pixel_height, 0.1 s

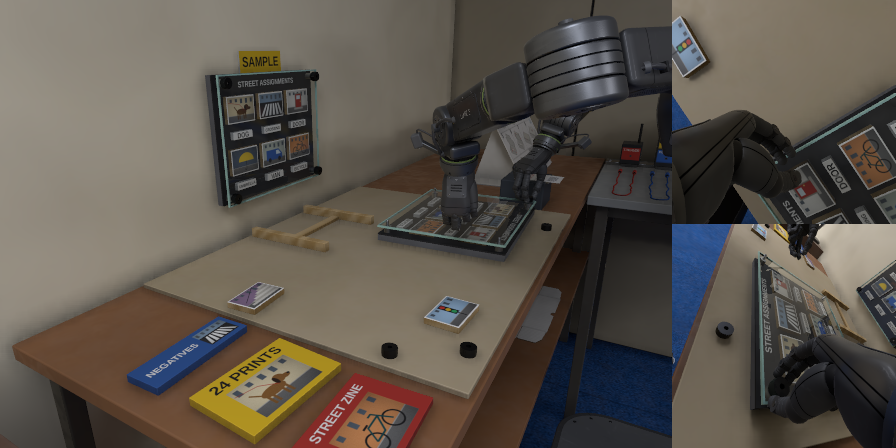R 470 334 1160, 2 100 1, -90 2 -44, 19, tips 11 26 104, 20 57 106, 5 57 105, -8 34 49, -18 33 44. L 227 293 910, 31 61 73, 19 -79 58, 14, tips 13 -26 104, 20 -52 105, 6 -53 106, -8 -34 55, -18 -33 50. Base. Camera 394, -1 32 95, 100 2 0

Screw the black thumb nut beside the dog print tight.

R528194062499455501512t501492500i500505499m501506500r500500502l501500502 L455212100t500500500i500500500m500500500r500500500l500500500 B500500500
